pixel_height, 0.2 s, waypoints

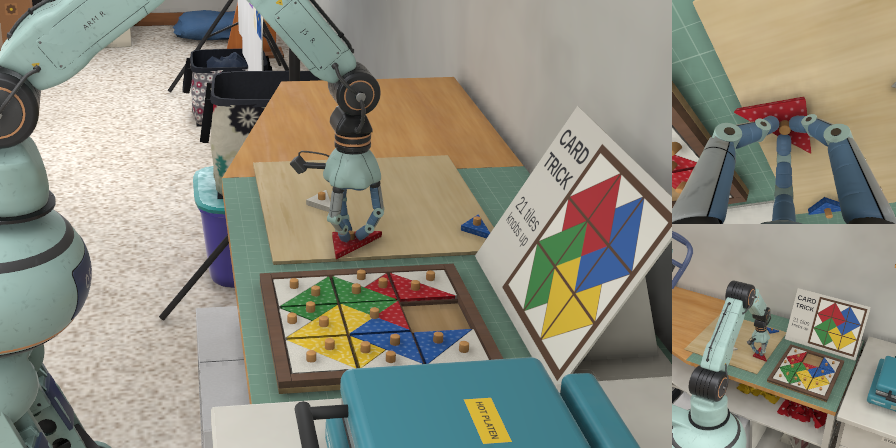R 38 807 1712, 0 100 0, 60 0 80, 15, tips 0 -15 146, 13 8 147, -13 8 146. Base. Camera 842, 1 42 91, 100 -2 0

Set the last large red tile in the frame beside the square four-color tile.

R350230035500500500485t500504500i496497500m504498500
